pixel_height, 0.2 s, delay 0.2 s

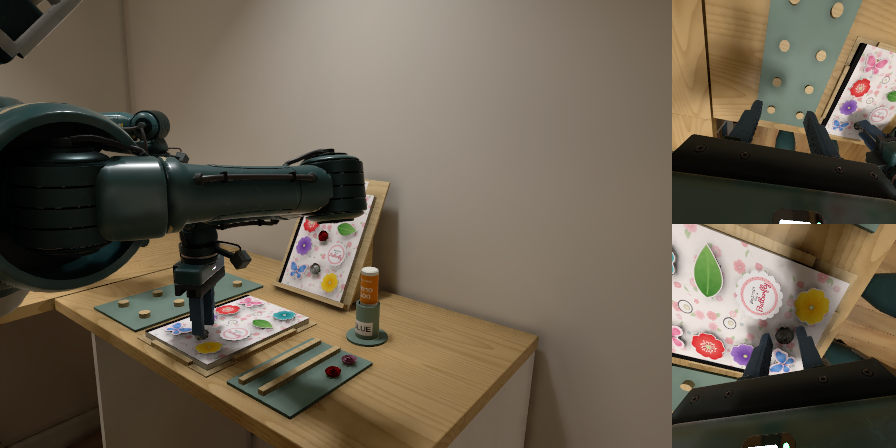R -233 381 824, 0 100 1, -14 1 -99, 34. L -382 248 1038, 1 100 -1, 78 -1 -63, 57. Base. Camera 419, 0 23 97, 100 -2 0

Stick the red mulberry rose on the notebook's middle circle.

R237322054500473499500 L157222171 B500500500
